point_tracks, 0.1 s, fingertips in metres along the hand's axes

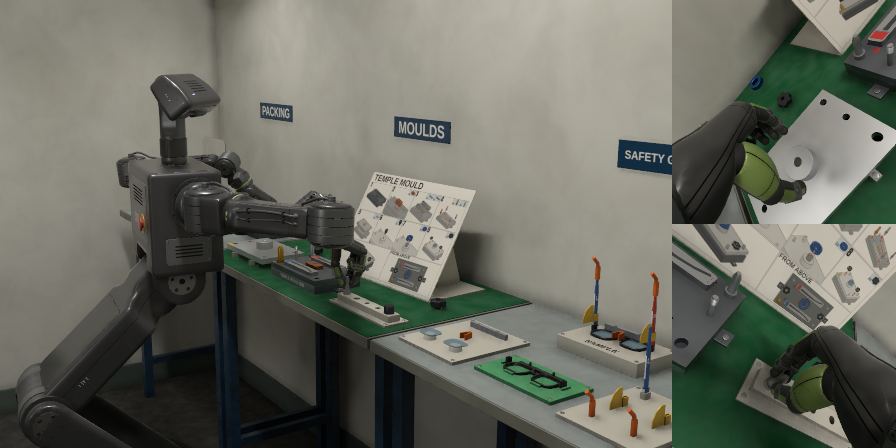R 27 139 1998, 1 98 21, 86 -11 50, 3, tips 15 36 124, 24 53 126, 6 55 125, -10 40 63, -21 39 57. L -214 15 2440, 0 98 20, -97 4 -23, 64, tips 15 -8 124, 21 -86 125, 4 -87 125, -12 -87 122, -28 -89 109. Base. Camera 600, -1 -98 -20
0: (345.8, 231.9, 1.974)
1: (342.0, 280.3, 1.993)
2: (350.1, 278.9, 2.004)
3 thumb: (0.015, 0.036, 0.124)
4 index: (0.024, 0.053, 0.126)
5 middle: (0.006, 0.055, 0.125)
6 ring: (-0.010, 0.040, 0.063)
7 little: (-0.021, 0.039, 0.057)
10: (263.1, 188.3, 2.416)
11: (249.7, 228.5, 2.430)
12: (277.5, 227.2, 2.450)
13 thumb: (0.015, -0.008, 0.124)
14 index: (0.021, -0.086, 0.125)
15 middle: (0.004, -0.087, 0.125)
16 ring: (-0.012, -0.087, 0.122)
17 little: (-0.028, -0.089, 0.109)
base: (0.000, 0.000, 0.000)

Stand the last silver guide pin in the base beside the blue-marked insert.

0: (345.8, 229.4, 1.972)
1: (342.6, 277.7, 1.992)
2: (349.5, 276.5, 2.002)
3 thumb: (0.016, 0.044, 0.122)
4 index: (0.023, 0.048, 0.124)
5 middle: (0.006, 0.051, 0.124)
6 ring: (-0.010, 0.040, 0.060)
7 little: (-0.020, 0.039, 0.055)
10: (263.1, 188.3, 2.416)
11: (249.8, 228.5, 2.431)
12: (277.4, 227.2, 2.450)
17 little: (-0.027, -0.089, 0.110)
